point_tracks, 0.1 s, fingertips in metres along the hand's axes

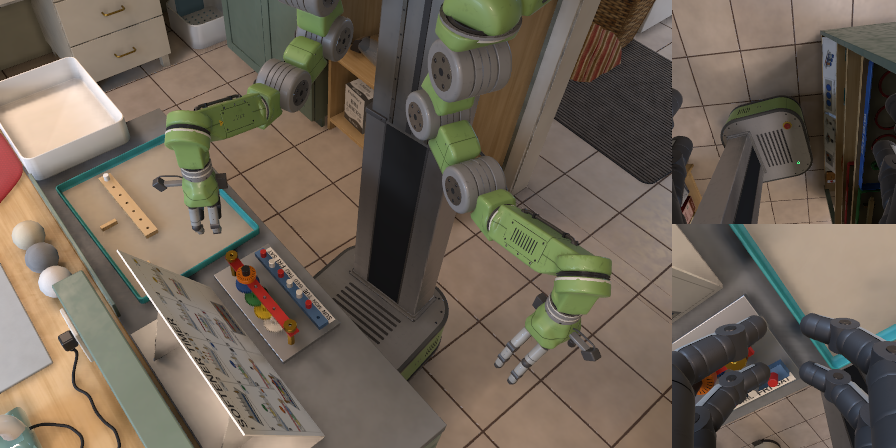R -271 -6 1282, -1 64 77, -13 -76 63, 21, tips 18 -18 147, 18 19 147, -18 18 146, -18 -18 147. L 376 239 1123, -2 63 78, -86 38 -34, 126, tips 18 74 147, 18 -74 147, -18 -74 147, -18 74 147. Base. Camera 1135, 2 -63 -77
0: (199.0, 181.5, 1.189)
1: (207.9, 227.7, 1.269)
2: (208.0, 213.2, 1.295)
3 thumb: (0.018, -0.018, 0.147)
4 index: (0.018, 0.019, 0.147)
5 middle: (-0.018, 0.018, 0.146)
6 ring: (-0.018, -0.018, 0.147)
10: (555.8, 318.4, 1.030)
11: (506.0, 369.0, 1.098)
12: (564.5, 333.7, 1.147)
13 thumb: (0.018, 0.074, 0.147)
14 index: (0.018, -0.074, 0.147)
15 middle: (-0.018, -0.074, 0.147)
16 ring: (-0.018, 0.074, 0.147)
base: (0.000, 0.000, 0.000)

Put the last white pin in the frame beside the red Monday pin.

0: (173.1, 168.2, 1.213)
1: (183.1, 214.2, 1.293)
2: (183.7, 200.0, 1.319)
4 index: (0.018, 0.018, 0.147)
5 middle: (-0.018, 0.018, 0.147)
6 ring: (-0.018, -0.017, 0.146)
10: (555.5, 318.3, 1.030)
11: (505.8, 368.9, 1.098)
12: (564.4, 333.6, 1.147)
